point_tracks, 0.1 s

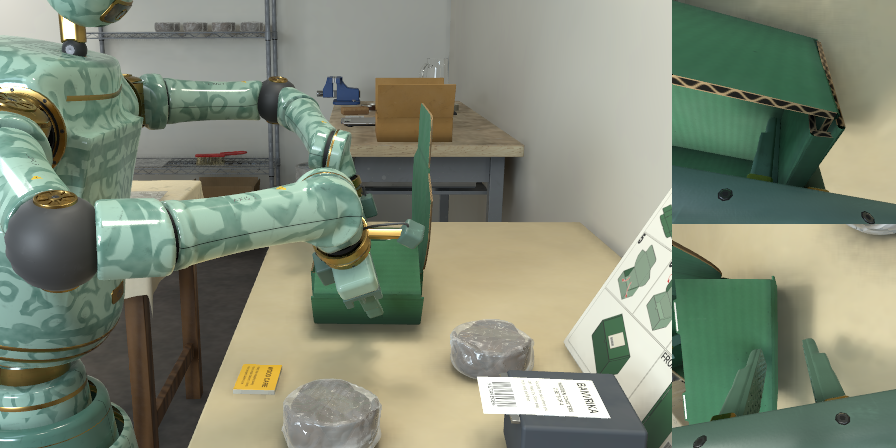R 46 96 1015, 28 55 79, 19 77 -61, 36. L 55 66 1344, 31 92 23, 3 -25 97, 9. Base. Camera 418, 0 -97 -25
0: (345.3, 247.1, 0.920)
1: (364.5, 276.9, 1.032)
2: (373.6, 311.5, 0.998)
10: (344.9, 197.3, 1.317)
11: (365.6, 257.5, 1.358)
12: (365.7, 262.3, 1.330)
base: (0.000, 0.000, 0.000)

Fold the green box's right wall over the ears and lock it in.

0: (345.2, 224.5, 0.959)
1: (362.8, 254.0, 1.073)
2: (372.5, 289.6, 1.036)
10: (344.8, 202.6, 1.320)
11: (366.9, 262.0, 1.360)
12: (367.3, 266.6, 1.334)
